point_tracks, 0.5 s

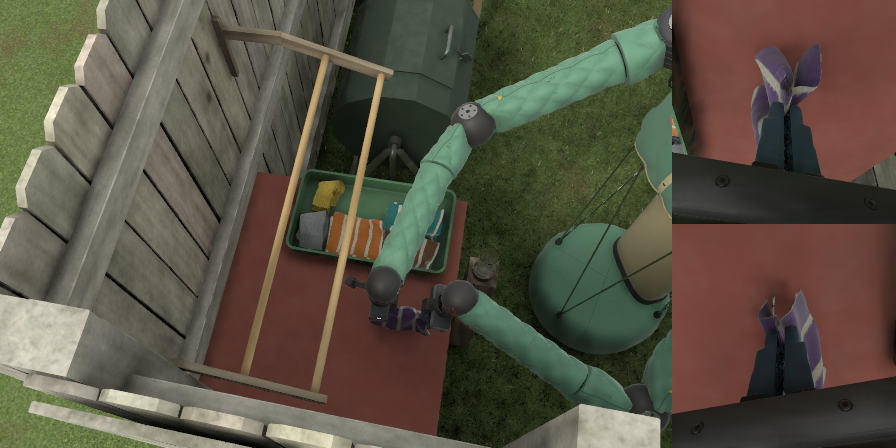R 117 231 1723, 1 40 92, 17 -91 39, 4. L 242 247 1700, -26 33 91, -16 91 -38, 3. Base. Camera 1820, -8 -41 -91
0: (380.4, 294.4, 1.613)
1: (377.2, 311.5, 1.718)
2: (378.5, 303.1, 1.727)
10: (443.3, 305.2, 1.592)
11: (424.2, 318.6, 1.696)
12: (425.2, 310.4, 1.705)
base: (0.000, 0.000, 0.000)

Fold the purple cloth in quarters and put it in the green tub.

0: (379.6, 292.8, 1.607)
1: (376.1, 308.9, 1.713)
2: (377.1, 301.9, 1.721)
10: (442.3, 302.9, 1.584)
11: (423.4, 316.2, 1.689)
12: (424.2, 308.7, 1.697)
